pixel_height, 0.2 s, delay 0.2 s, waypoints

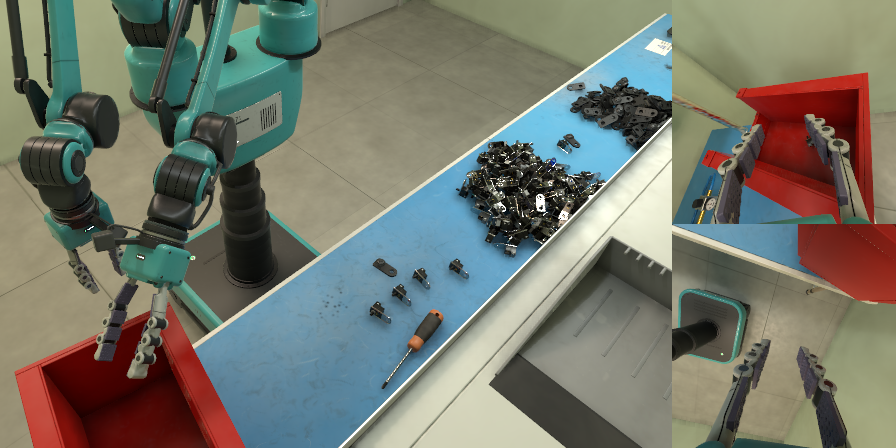R -377 727 558, 0 100 0, -65 0 -76, 42. L -263 640 351, -25 57 -78, -82 30 49, 62. Camera 888, 3 72 69, 100 -5 0

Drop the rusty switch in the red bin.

R103273161500500498500 L135298307500500500500
